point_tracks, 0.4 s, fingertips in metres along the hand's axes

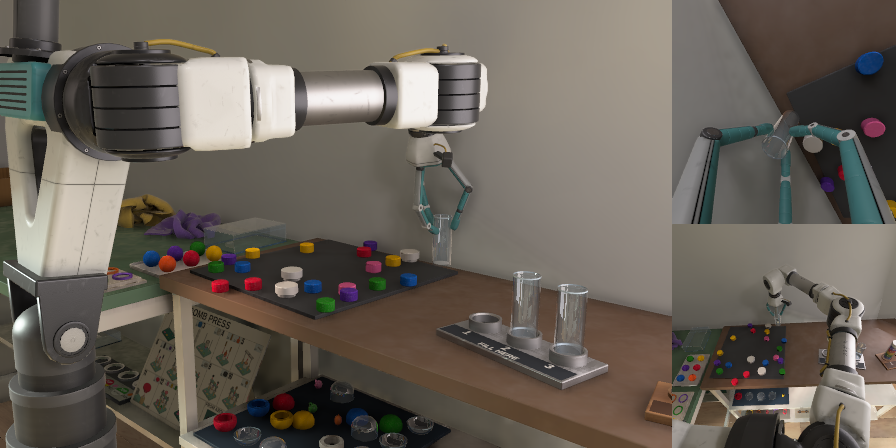R 209 5 1395, 21 88 43, -96 11 25, 32, tips 0 -25 198, 13 8 196, -21 16 198. Base. Camera 388, 0 -98 -21
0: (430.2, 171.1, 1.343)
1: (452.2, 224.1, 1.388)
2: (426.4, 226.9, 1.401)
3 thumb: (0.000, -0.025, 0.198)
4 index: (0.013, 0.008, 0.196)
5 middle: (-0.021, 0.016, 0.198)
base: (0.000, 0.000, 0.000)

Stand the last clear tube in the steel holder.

0: (432.2, 161.7, 1.307)
1: (450.7, 217.0, 1.354)
2: (432.2, 219.0, 1.363)
3 thumb: (0.000, -0.015, 0.197)
4 index: (0.010, 0.006, 0.196)
5 middle: (-0.012, 0.003, 0.196)
